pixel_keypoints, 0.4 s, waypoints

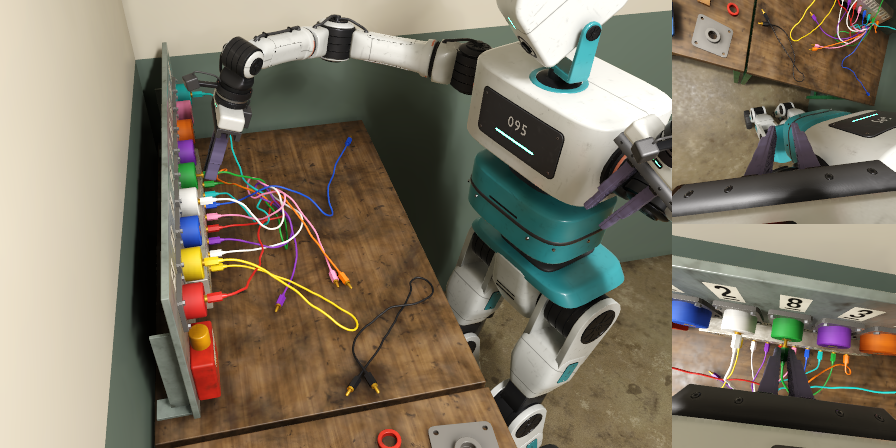R -261 -111 1262, -34 76 56, -22 -64 74, 12. L 422 -20 963, -23 47 85, -48 -82 32, 28. Base. Camera 953, 0 -76 -65

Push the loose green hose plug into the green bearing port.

R385346498370424502370416495 L813418500752460501773500499 B500500500
